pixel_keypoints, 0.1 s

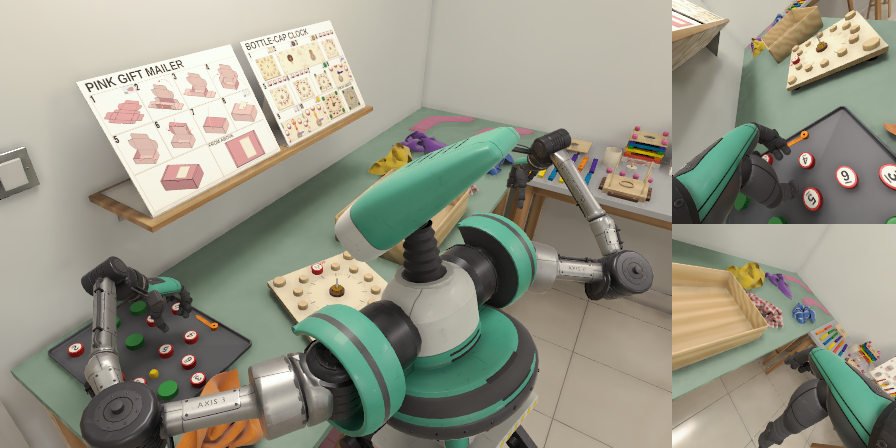R 498 -84 1258, -3 84 54, 11 -54 83, 96, tips 15 -12 123, 21 106 124, 4 106 125, -13 107 122, -28 104 102. L -365 215 1023, 0 84 55, -49 48 -73, 37, tips 15 -20 124, 24 -73 125, 6 -73 125, -10 -40 66, -22 -39 59. Base. Camera 824, 1 -84 -55

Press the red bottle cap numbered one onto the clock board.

R688394500t500500500 L294591482297667480319638487t500500500i500500500m500501500r500500499l500500500 B500500500
